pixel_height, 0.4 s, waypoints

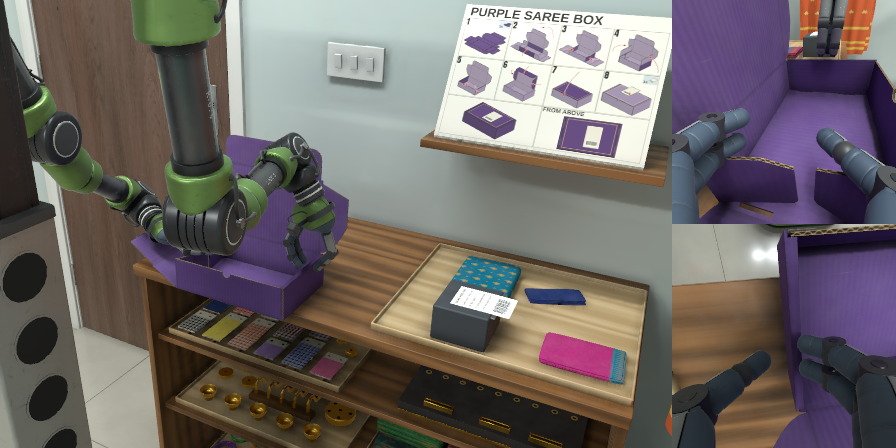R -40 618 1190, -7 99 9, -89 -11 44, 22, tips 0 -20 144, 12 20 146, -12 20 146. L -259 636 1318, 97 21 -14, -18 16 -97, 57, tips 0 36 145, 12 -37 146, -12 -39 146. Base. Camera 715, 1 41 91, 100 -3 0

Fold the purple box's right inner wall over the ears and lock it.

R311268082495500502507t500497501i500502500m500502500 L214243074499500500501t500502500i500500500m500502501 B500500500
